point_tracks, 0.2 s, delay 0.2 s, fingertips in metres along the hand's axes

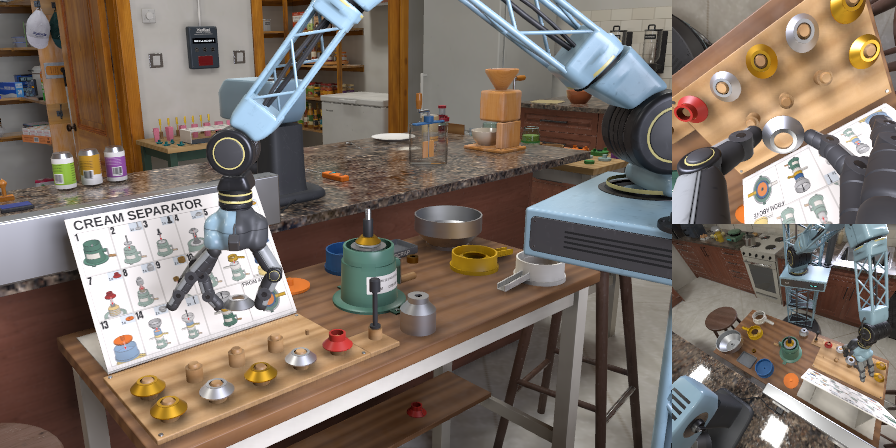R -180 138 1175, -2 96 27, -100 0 -6, 55, tips 0 -41 176, 30 114 166, 0 37 178, -30 113 165. Base. Camera 573, -3 -96 -28
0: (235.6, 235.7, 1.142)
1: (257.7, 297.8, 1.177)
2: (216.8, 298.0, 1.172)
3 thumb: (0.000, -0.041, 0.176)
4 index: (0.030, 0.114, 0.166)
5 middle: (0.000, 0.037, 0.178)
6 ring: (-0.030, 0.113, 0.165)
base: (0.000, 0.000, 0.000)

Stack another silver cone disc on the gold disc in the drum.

0: (272.3, 202.8, 1.197)
1: (289.0, 262.2, 1.235)
2: (258.0, 264.1, 1.224)
3 thumb: (0.000, -0.040, 0.176)
5 middle: (0.000, 0.034, 0.178)
6 ring: (-0.030, 0.113, 0.166)
